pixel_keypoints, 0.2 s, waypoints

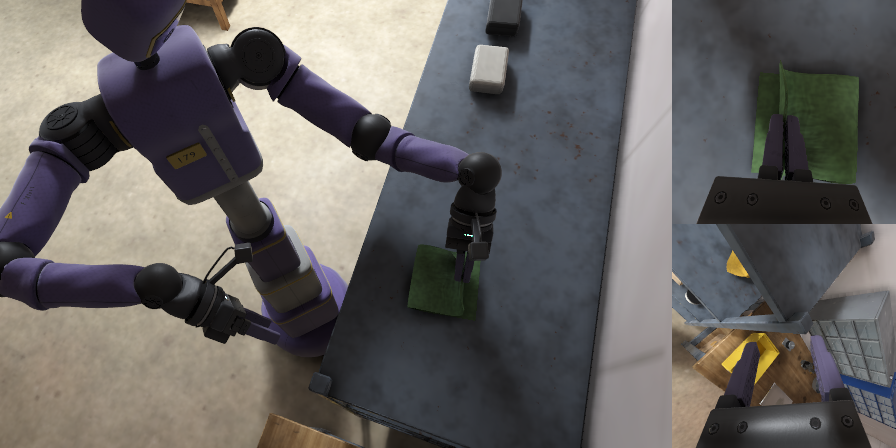R -109 166 713, 80 44 41, 37 18 -91, 48. L 214 84 761, -2 90 43, -96 -14 25, 3. Camera 2189, -11 -42 -90

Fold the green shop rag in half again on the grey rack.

R361613500426643500435668500 L644482513628577511639579513
